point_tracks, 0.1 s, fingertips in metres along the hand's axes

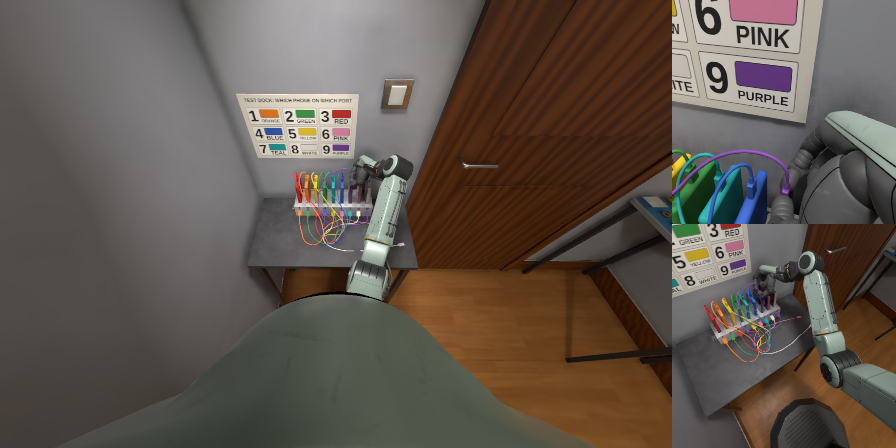R 59 -175 900, -52 43 74, 8 -84 54, 0, tips 23 42 128, 24 68 131, 8 54 76, -13 52 68. Base. Camera 1573, 0 -58 -82
0: (368.7, 160.4, 0.811)
1: (349.7, 181.2, 0.894)
2: (349.9, 177.6, 0.905)
3 thumb: (0.023, 0.042, 0.128)
4 index: (0.024, 0.068, 0.131)
5 middle: (0.008, 0.054, 0.076)
6 ring: (-0.013, 0.052, 0.068)
base: (0.000, 0.000, 0.000)

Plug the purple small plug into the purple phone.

0: (368.7, 160.4, 0.812)
1: (349.7, 181.3, 0.894)
2: (349.9, 177.6, 0.905)
3 thumb: (0.024, 0.052, 0.124)
4 index: (0.026, 0.059, 0.126)
